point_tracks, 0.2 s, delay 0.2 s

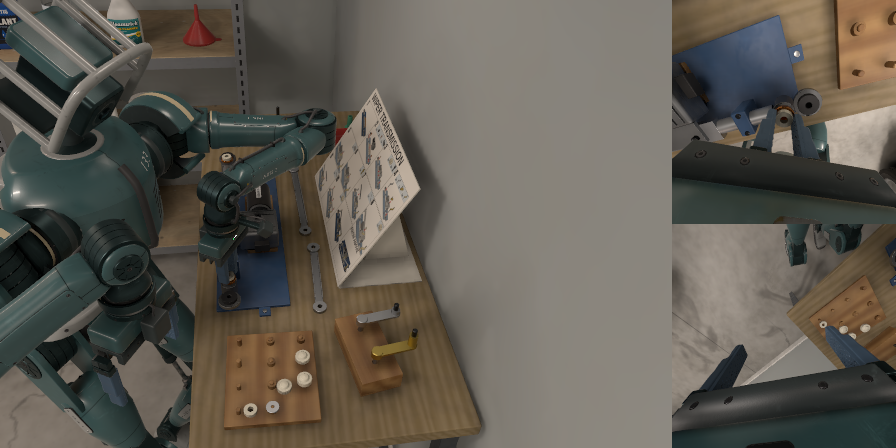R -264 191 795, -5 76 64, 37 -59 72, 110. L -221 99 1170, -4 76 65, -36 60 -72, 23. Base. Camera 928, 4 -76 -65
0: (129.1, 302.5, 0.718)
1: (114.8, 398.6, 0.749)
2: (171.8, 327.1, 0.842)
10: (222.0, 227.3, 1.092)
11: (221.8, 278.6, 1.155)
12: (232.1, 264.9, 1.186)
base: (0.000, 0.000, 0.000)

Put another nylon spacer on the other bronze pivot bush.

10: (222.0, 228.3, 1.094)
11: (220.6, 281.1, 1.153)
12: (233.3, 264.2, 1.191)
